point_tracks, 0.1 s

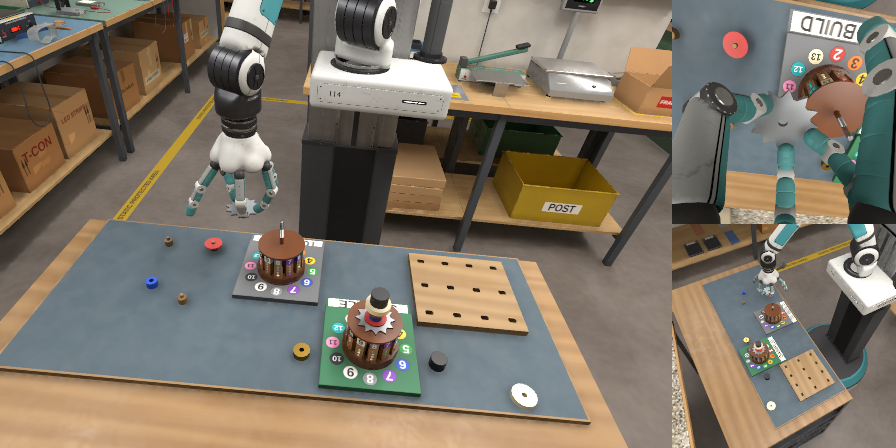R -179 -42 802, -9 79 61, 67 50 -55, 42, tips 0 -29 146, 90 -29 145, 15 25 146, -15 25 146, -93 -30 144. Base. Camera 639, 8 -79 -60
0: (239.6, 145.4, 0.729)
1: (233.9, 194.0, 0.819)
2: (251.3, 209.2, 0.785)
3: (0.000, -0.029, 0.146)
4: (0.090, -0.029, 0.145)
5: (0.015, 0.025, 0.146)
6: (-0.015, 0.025, 0.146)
7: (-0.093, -0.030, 0.144)
base: (0.000, 0.000, 0.000)

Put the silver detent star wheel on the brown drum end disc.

0: (266.6, 147.4, 0.716)
1: (260.5, 198.4, 0.802)
2: (274.9, 210.1, 0.776)
3: (0.000, -0.013, 0.138)
4: (0.090, -0.029, 0.144)
5: (0.009, 0.012, 0.140)
6: (-0.009, 0.013, 0.140)
7: (-0.092, -0.030, 0.144)
